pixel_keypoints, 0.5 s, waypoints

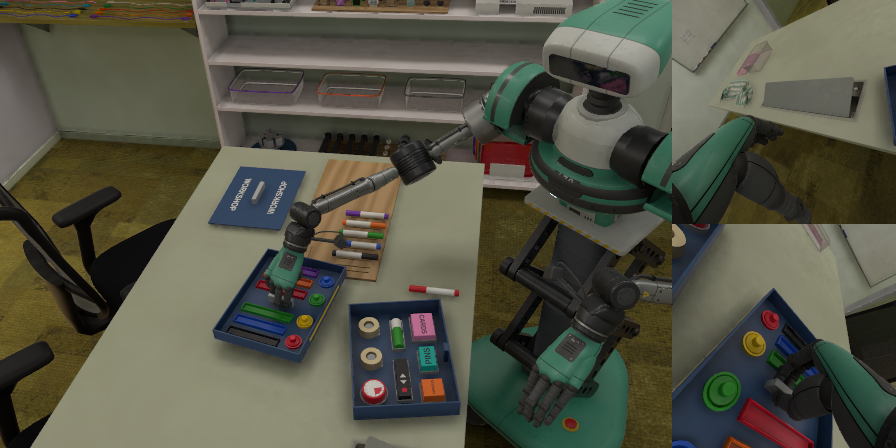R -122 187 1598, -13 71 69, -36 61 -71, 6, tips 15 37 124, 24 58 126, 6 58 125, -10 42 56, -22 41 51. L 364 290 1118, 5 78 63, 79 -42 45, 96, tips 15 12 123, 21 -106 124, 4 -106 125, -13 -107 122, -28 -104 102. Base. Camera 1196, -6 -77 -63

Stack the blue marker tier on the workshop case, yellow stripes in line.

R475542454470591454468599456t502520492i498490496m500492496r500500500l500500500 L720681500 B500500500
